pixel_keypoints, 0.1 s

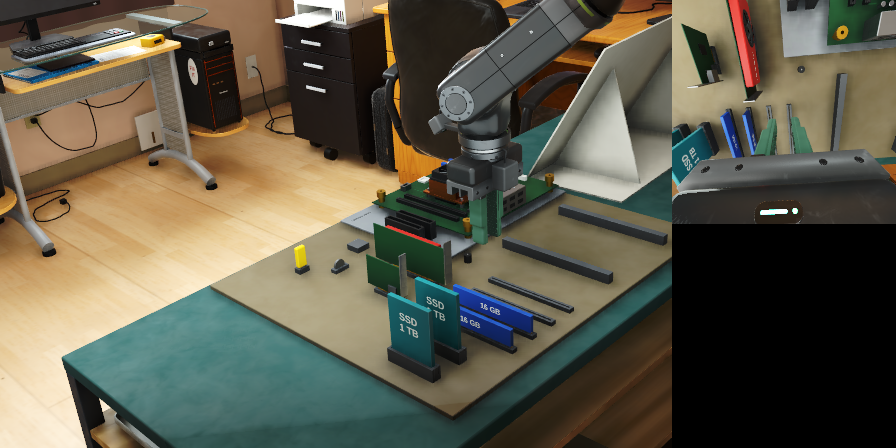R 216 10 1264, 10 90 43, 73 -36 58, 20. Base. Camera 670, -10 -90 -43

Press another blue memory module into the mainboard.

R649417462641546463660529463 B500500500
